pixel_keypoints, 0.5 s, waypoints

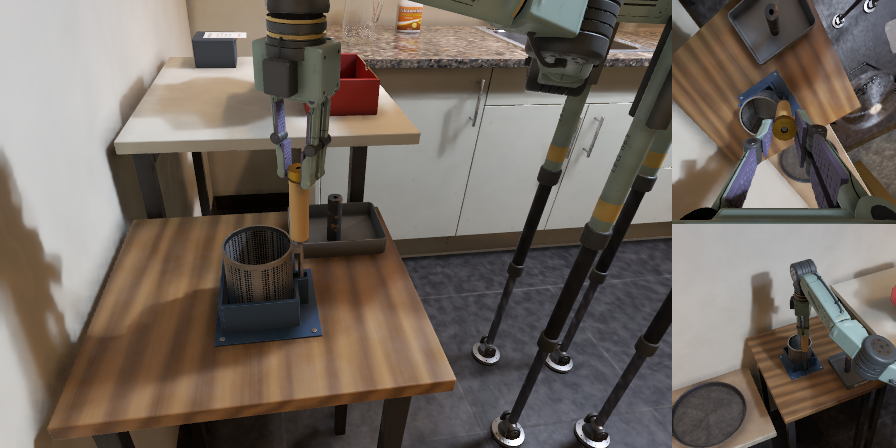R -47 -74 549, -3 83 55, 91 26 -33, 27. Base. Camera 479, 3 -83 -55

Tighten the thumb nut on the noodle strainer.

R460264499462405499463416498 B500500500
